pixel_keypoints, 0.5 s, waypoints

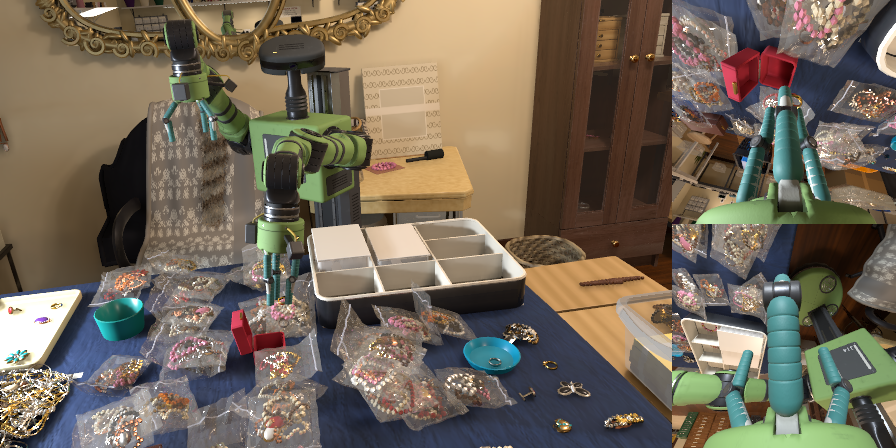R -324 -202 1281, 6 92 38, -80 -18 57, 102. L -106 133 1006, -6 98 20, 66 -11 74, 25. Camera 623, -6 -92 -38

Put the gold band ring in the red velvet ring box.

R354293500379374500346367500 L438531505441622500426629502
